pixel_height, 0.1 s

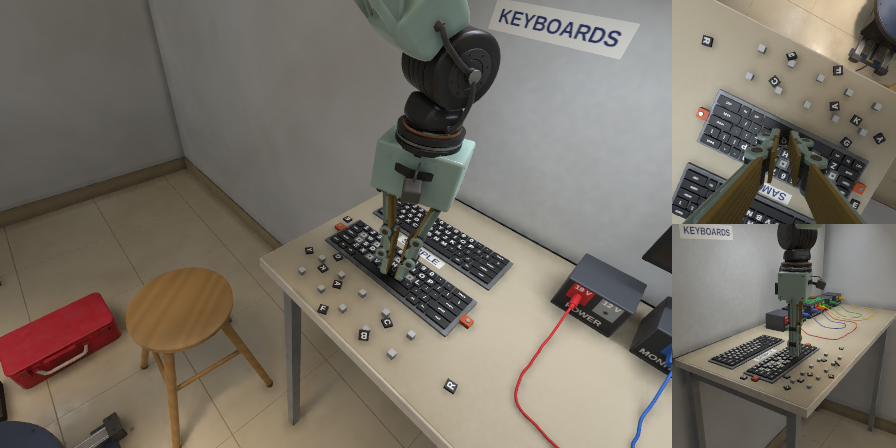R 142 444 425, 1 100 -1, -88 1 48, 15. Base. Camera 495, 5 65 76, 100 -8 0

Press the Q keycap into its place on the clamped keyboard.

R379239050501518500496 B500500500
